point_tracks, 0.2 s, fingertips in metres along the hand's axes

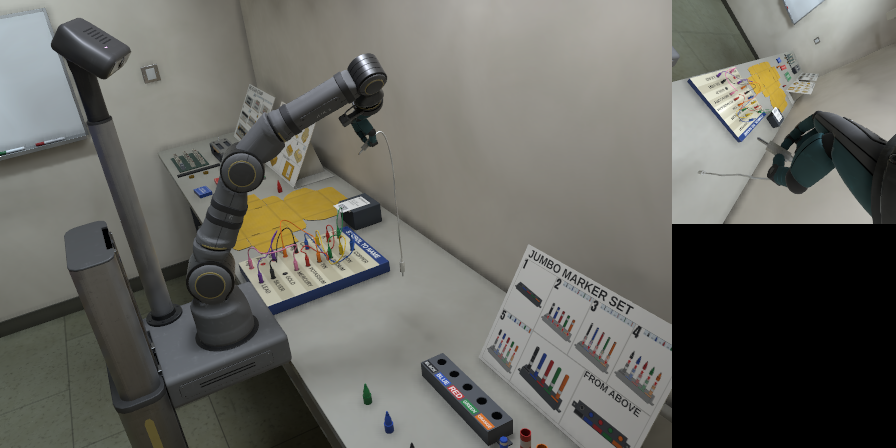R 78 -179 1350, 37 78 51, -40 -36 84, 3, tips 15 28 90, 15 48 91, 6 38 52. Base. Camera 981, -14 -88 -45
0: (350.4, 97.2, 1.289)
1: (371.5, 145.3, 1.341)
2: (367.0, 142.8, 1.360)
3 thumb: (0.015, 0.028, 0.090)
4 index: (0.015, 0.048, 0.091)
5 middle: (0.006, 0.038, 0.052)
base: (0.000, 0.000, 0.000)

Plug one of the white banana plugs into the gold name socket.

0: (350.3, 97.2, 1.289)
1: (371.2, 145.2, 1.342)
2: (367.3, 143.0, 1.359)
3 thumb: (0.016, 0.034, 0.088)
4 index: (0.017, 0.041, 0.087)
